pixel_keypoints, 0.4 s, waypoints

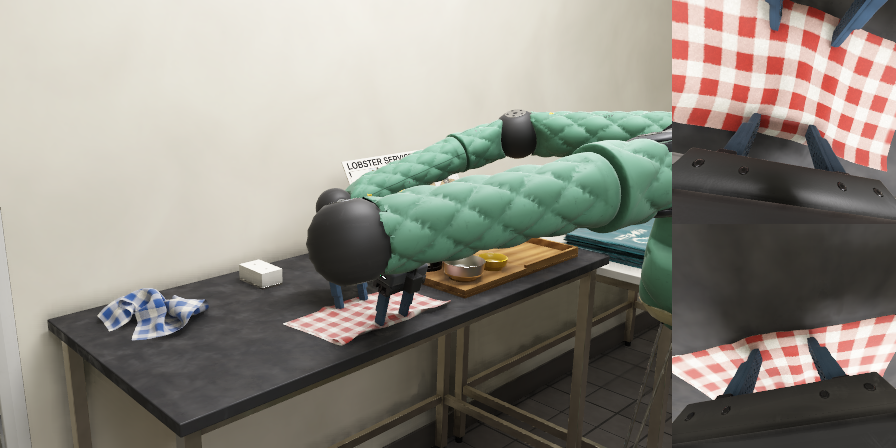R 34 168 1594, 17 98 8, 73 -18 66, 64. L 119 191 1505, -16 90 42, 73 -18 66, 63. Base. Camera 583, -1 -97 -25

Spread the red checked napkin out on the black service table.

R505517497499603495528588498 L565543497568609499539626496 B500500500
